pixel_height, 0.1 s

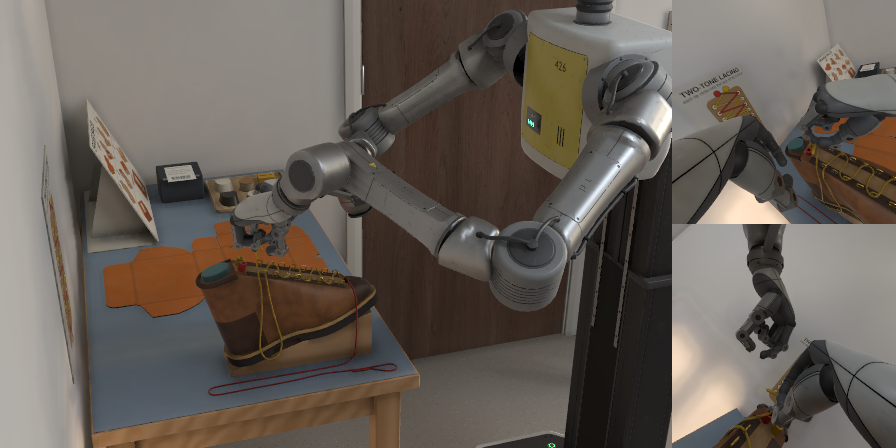R -154 671 1406, -53 77 -36, -57 -63 -52, 0, tips 18 43 122, 19 57 124, 7 48 70, -11 46 63. L -137 654 1327, -2 97 24, 94 10 -33, 5, tips 17 -36 123, 19 -66 124, 7 -47 80, -11 -43 71. Base. Camera 935, -1 41 91, 100 2 0

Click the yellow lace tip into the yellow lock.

R254236269508491516500t500505498i500497499m500500500r500500500 L260251282497518509501t500500500i500500500m500500500r500500499
